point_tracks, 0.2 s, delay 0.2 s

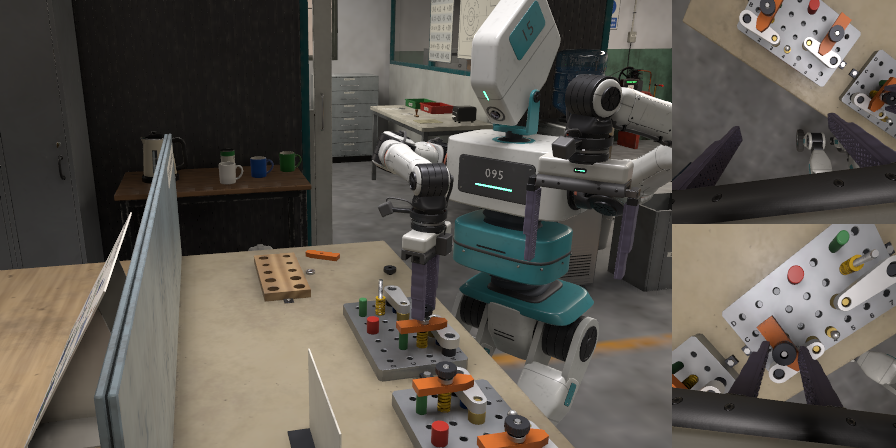R 172 166 1194, 0 95 30, 52 -26 81, 43. L 379 59 972, 0 95 30, -81 -17 56, 128. Base. Camera 1476, 0 -95 -30
0: (425.6, 249.9, 1.158)
1: (416.0, 313.3, 1.168)
2: (429.0, 301.5, 1.220)
10: (581.0, 186.8, 0.936)
11: (526.4, 250.5, 1.014)
12: (621.8, 269.6, 0.931)
base: (0.000, 0.000, 0.000)

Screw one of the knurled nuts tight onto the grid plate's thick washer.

0: (425.3, 249.7, 1.158)
1: (429.9, 313.9, 1.166)
2: (415.6, 300.8, 1.223)
